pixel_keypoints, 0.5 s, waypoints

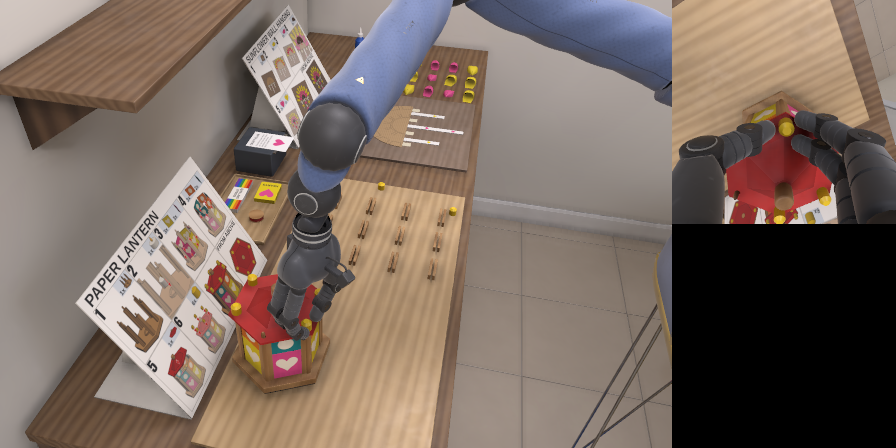R -49 160 1004, -7 79 61, -72 39 -58, 20, tips 0 -22 176, 15 21 178, -15 20 178. Base. Camera 1742, 1 -77 -64

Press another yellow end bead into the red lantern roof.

R473546487481617490460637485t500495501i500501500m500502500 B500501500
